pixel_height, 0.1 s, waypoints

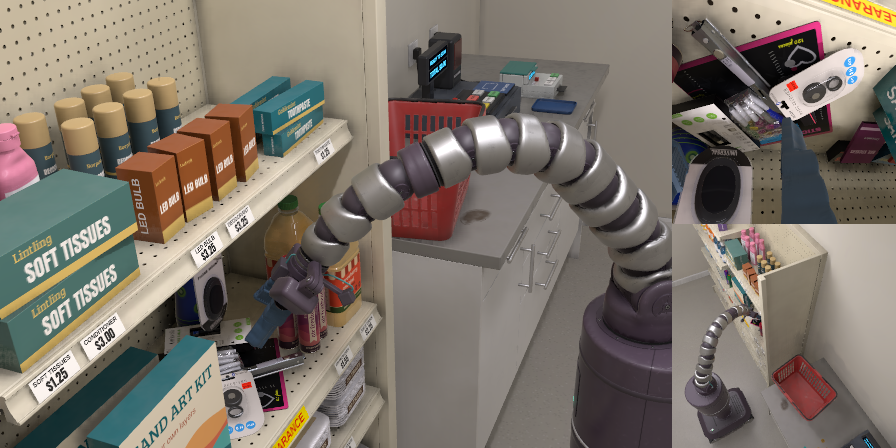R -197 873 1223, -58 81 1, 1 2 -100, 105. Camera 987, -3 46 89, 100 6 0

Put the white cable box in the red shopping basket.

R233332099507498507500
